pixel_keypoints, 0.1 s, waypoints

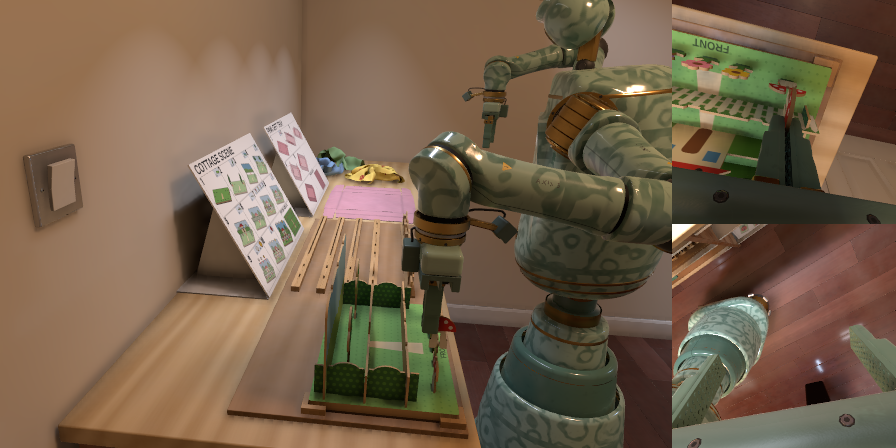R 477 -259 1523, -3 95 32, 39 -29 88, 110. L 127 132 656, -4 95 32, -10 32 -94, 2. Base. Camera 461, 3 -95 -32

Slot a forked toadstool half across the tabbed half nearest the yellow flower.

R655317499648380499653371499 L602522501593652504592641498 B500500500
